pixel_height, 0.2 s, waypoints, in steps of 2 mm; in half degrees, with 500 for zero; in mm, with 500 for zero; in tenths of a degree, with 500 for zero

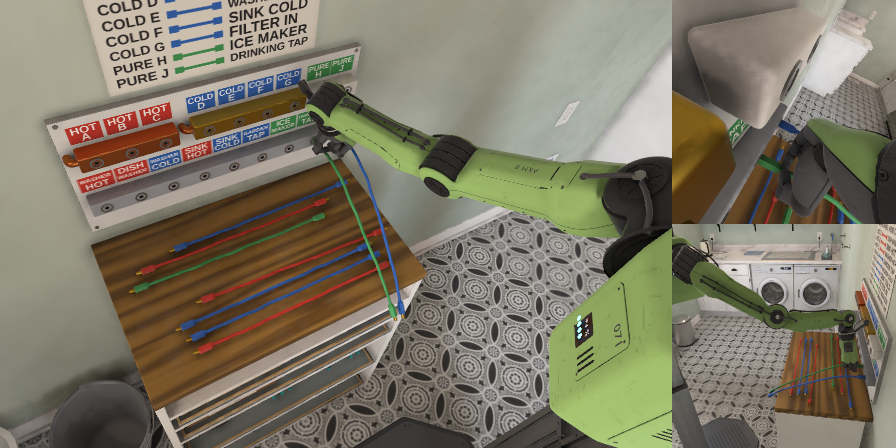R 85 886 863, -33 94 1, 81 28 52, 0, tips 16 38 107, 19 53 109, 7 46 62, -10 43 56. Base. Camera 1904, 10 80 59, 99 -13 0

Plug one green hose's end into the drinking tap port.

R320149511500500503501t505525482i506476480m500500500r500500500 B500500500
